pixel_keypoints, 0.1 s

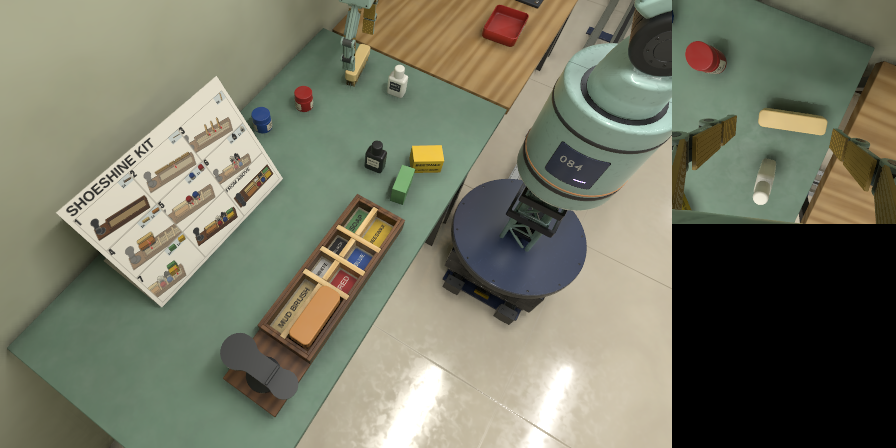R 62 -482 1283, -1 50 87, 36 -81 47, 148. Camera 1814, 0 -48 -88

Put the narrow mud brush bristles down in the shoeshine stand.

R524175511511263512532205509
